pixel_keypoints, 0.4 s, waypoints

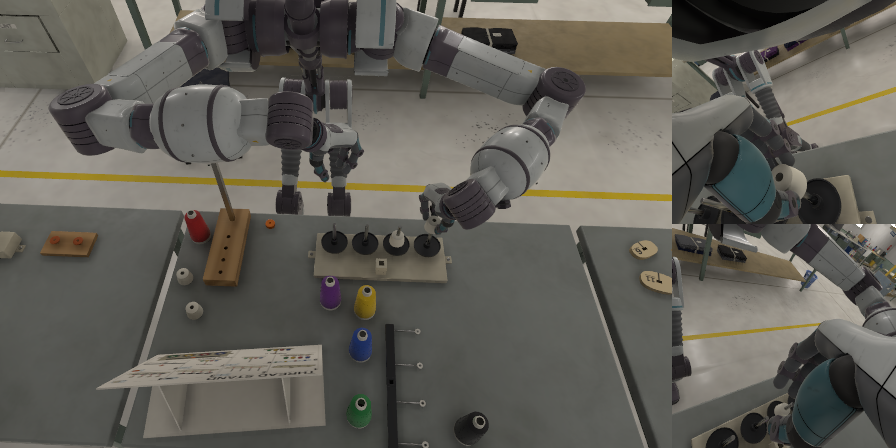R -4 -127 995, 0 57 82, 80 -49 35, 33, tips 21 31 153, 34 85 155, 9 84 155. L 265 -8 1150, -1 58 81, 29 78 -56, 30, tips 21 -32 153, 33 -81 154, 9 -83 154. Base. Camera 1850, 0 -58 -81

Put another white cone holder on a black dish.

R497360500489424501505411499t500500500i500499500m500500500 L606452502600503505594488498t500490498i499504499m500506498 B500500500
